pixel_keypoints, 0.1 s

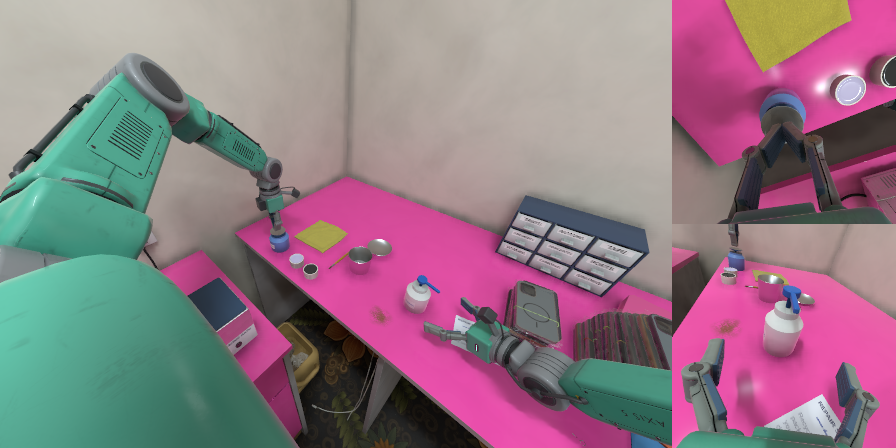R 272 223 606, -47 -21 85, 86 -30 41, 116. L -207 10 840, 0 80 60, 58 48 -66, 0. Base. Head 43 36. Camera 606, 0 -80 -60

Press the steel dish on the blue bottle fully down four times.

R655675500 L435464511442512506439505514 B500500500
